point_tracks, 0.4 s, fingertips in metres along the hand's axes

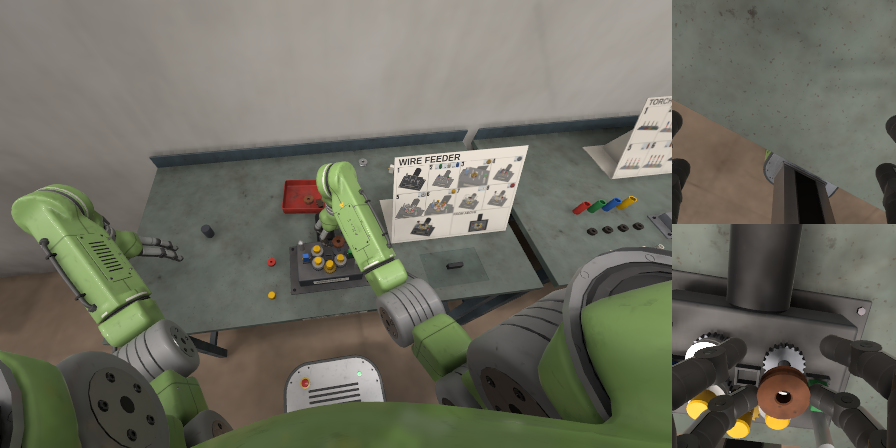R 3 37 805, 0 53 85, 95 -25 16, 47, tips 18 -31 147, 18 31 147, -18 23 147, -18 -24 147. L -473 112 660, 0 53 85, 80 -51 32, 126, tips 18 74 147, 18 -74 147, -18 -74 147, -18 74 147. Base. Head -8 58. Camera 825, 0 -53 -85
0: (336.1, 212.9, 0.703)
1: (325.5, 237.9, 0.799)
2: (346.3, 232.2, 0.810)
3 thumb: (0.018, -0.031, 0.147)
4 index: (0.018, 0.031, 0.147)
5 middle: (-0.018, 0.023, 0.147)
6 ring: (-0.018, -0.024, 0.147)
10: (110.8, 246.1, 0.558)
11: (174.4, 251.9, 0.684)
12: (114.2, 285.2, 0.637)
13 thumb: (0.018, 0.074, 0.147)
14 index: (0.018, -0.074, 0.147)
15 middle: (-0.018, -0.074, 0.147)
16 ring: (-0.018, 0.074, 0.147)
base: (0.000, 0.000, 0.000)
head: (-0.141, 1.012)

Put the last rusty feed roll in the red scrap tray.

0: (335.7, 212.5, 0.704)
1: (325.2, 237.5, 0.801)
2: (346.0, 231.8, 0.811)
5 middle: (-0.018, 0.003, 0.140)
6 ring: (-0.018, -0.005, 0.141)
10: (111.3, 245.3, 0.560)
11: (174.6, 251.4, 0.686)
12: (114.6, 284.6, 0.639)
base: (0.056, 0.013, 0.000)
head: (-0.143, 1.009)
